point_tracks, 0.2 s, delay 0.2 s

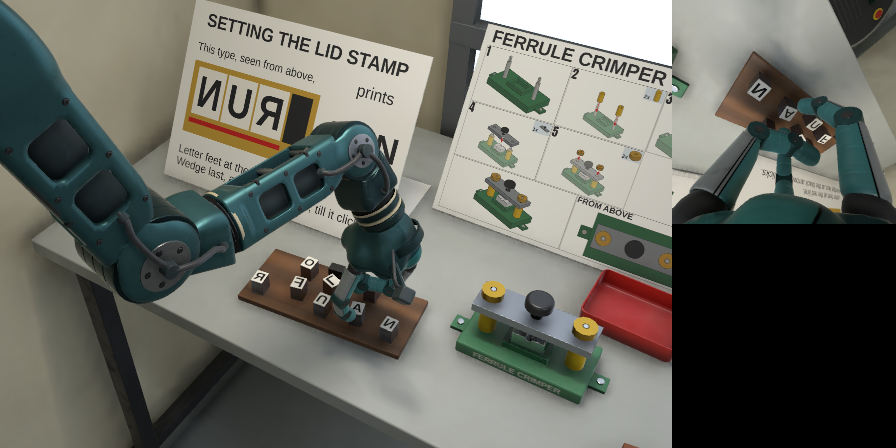R 39 103 983, -15 71 69, -95 -31 11, 40, tips 0 30 106, 24 14 153, -24 14 152. Camera 779, -1 -75 -66
0: (381.8, 237.7, 0.901)
1: (385.6, 307.6, 0.980)
2: (342.7, 293.1, 0.986)
3: (0.000, 0.030, 0.106)
4: (0.024, 0.014, 0.153)
5: (-0.024, 0.014, 0.152)

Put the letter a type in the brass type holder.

0: (381.6, 247.8, 0.913)
1: (385.4, 316.1, 0.992)
2: (343.0, 301.7, 0.999)
5: (-0.024, 0.013, 0.152)
